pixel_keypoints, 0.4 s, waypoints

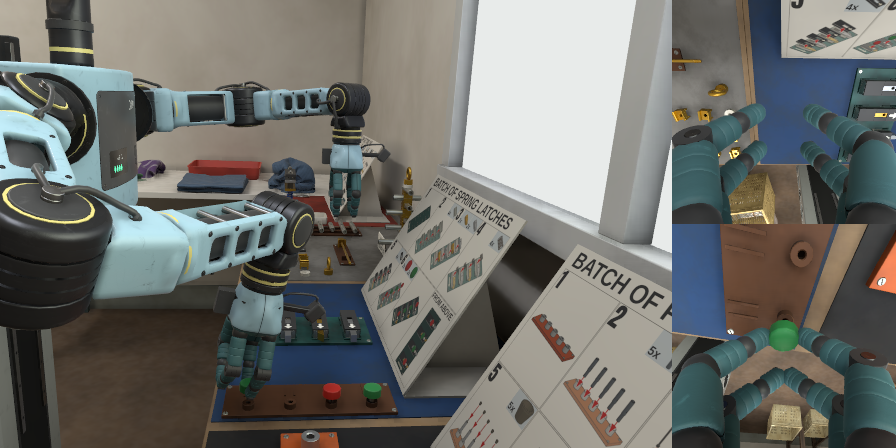R -132 207 703, -28 95 15, 31 24 -92, 18, tips 19 -17 130, 19 17 131, -19 6 127, -19 -6 127. L 16 -34 1115, -4 97 23, 10 23 -97, 30, tips 19 23 131, 19 -23 131, -19 -23 131, -19 23 131. Base. Camera 419, 4 -97 -24

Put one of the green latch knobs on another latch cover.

R439556588416674554427683585t500512496i500480492m500493497r500507497 L509389500508478497505471503t500501500i500500500m500500500r500500500 B500500500
